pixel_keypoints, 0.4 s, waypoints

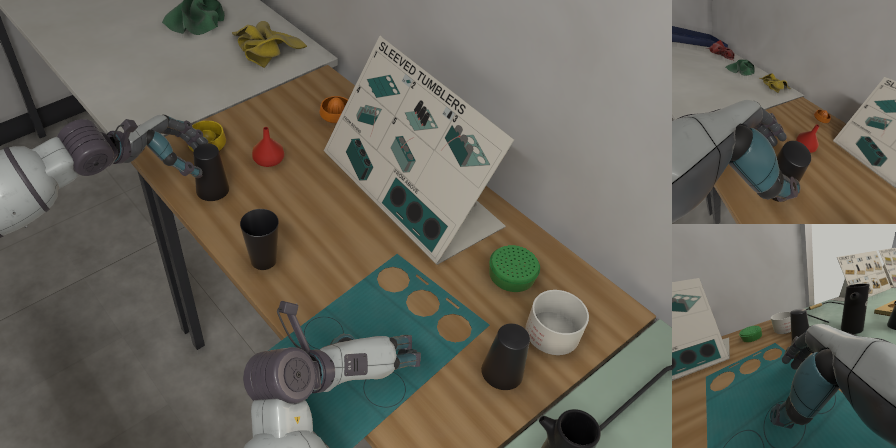R 68 211 1252, 17 2 99, 99 2 -17, 79, tips 17 9 153, 30 108 154, 6 108 154. L -302 -146 1535, 75 43 50, 4 73 -69, 72, tips 22 -13 153, 30 -105 154, 6 -106 155. Base. Camera 1125, 0 -68 -73

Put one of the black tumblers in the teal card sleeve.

R583705443554679448616685449t504499500i500500500m500500500 L323366509369425512372388506t500495500i500507500m500506500 B500500500
